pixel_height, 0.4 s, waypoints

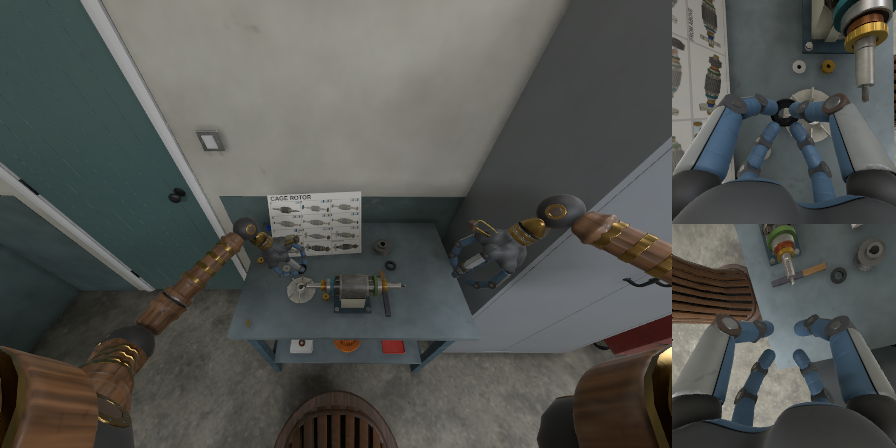R 396 610 379, -43 90 0, 80 38 46, 48, tips 0 -33 179, 33 0 179, 0 34 179, -33 0 179. L -158 804 521, 54 84 1, 60 -38 -71, 26, tips 0 24 176, 26 1 177, 0 -22 176, -25 1 177. Base. Head 0 46. Camera 895, 0 72 69, 100 0 0

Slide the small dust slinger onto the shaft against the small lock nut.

R462270285500500500501i500500500m500500500r501500500 L294274110499500443497t500500501i493499497m500503498r507499497 B500500500 E499501
